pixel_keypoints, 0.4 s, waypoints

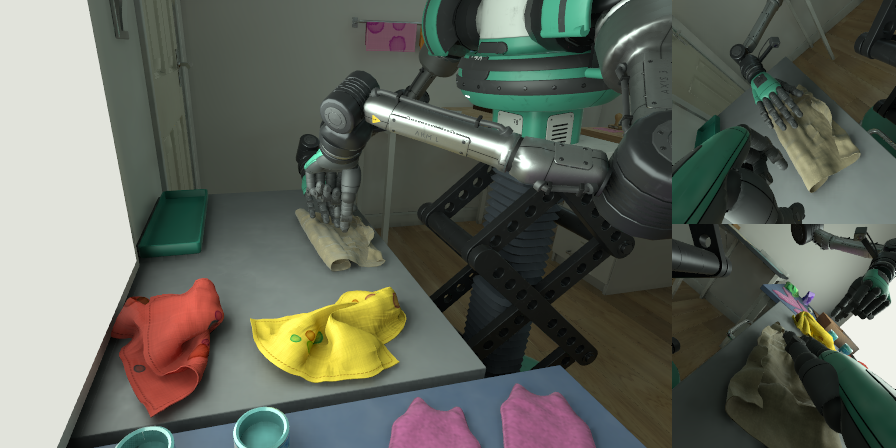R -15 12 925, 5 100 2, 29 1 -96, 28, tips 55 104 74, 27 144 97, 4 150 106, -17 145 97, -40 123 85. L 8 -12 674, -1 92 40, 20 39 -90, 25, tips 15 -19 124, 15 -74 125, 6 -43 74, -10 -40 66, -21 -39 59. Base. Camera 1089, 2 -92 -39

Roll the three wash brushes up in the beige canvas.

R489432503489510506496511499t501500501i500500500m500503496r500500500l500500500 L506380500507497497501479503t500500500i500500500m500500500r500500500l499500499 B500500500
